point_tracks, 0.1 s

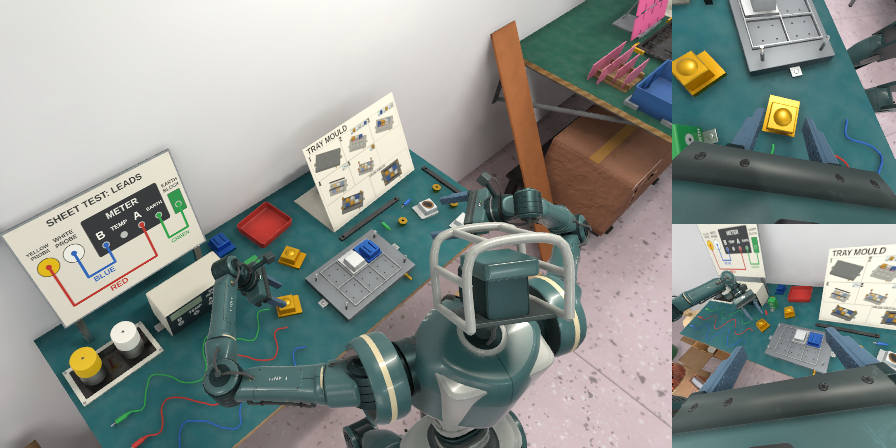R 260 -16 1314, -83 13 54, 30 -72 63, 110. L -159 198 1495, 56 40 73, 26 75 -61, 54. Base. Camera 1362, 4 -64 -77
0: (488.1, 209.3, 1.249)
1: (435.5, 235.8, 1.274)
2: (444.6, 198.1, 1.355)
10: (249.4, 279.7, 1.408)
11: (281.0, 304.5, 1.473)
12: (275.8, 282.7, 1.518)
base: (0.000, 0.000, 0.000)

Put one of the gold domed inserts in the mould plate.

10: (252.0, 282.3, 1.419)
11: (283.6, 308.1, 1.480)
12: (277.7, 283.8, 1.531)
